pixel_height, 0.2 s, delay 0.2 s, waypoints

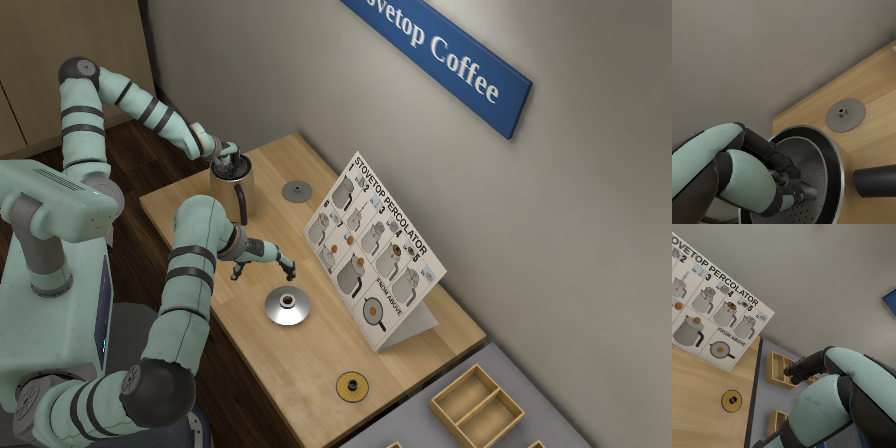R -70 953 655, 0 100 0, 99 0 13, 81, tips 13 -10 103, 18 89 104, 3 90 105. L -200 1235 1190, 5 100 1, -52 3 -85, 6, tips 12 -29 105, 18 -47 106, 3 -48 105. Base. Camera 1390, 5 77 63, 100 -7 0

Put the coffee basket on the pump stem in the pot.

R261273436500500500500 L231173136500500501494t505485495i499511496m500503499 B500500499
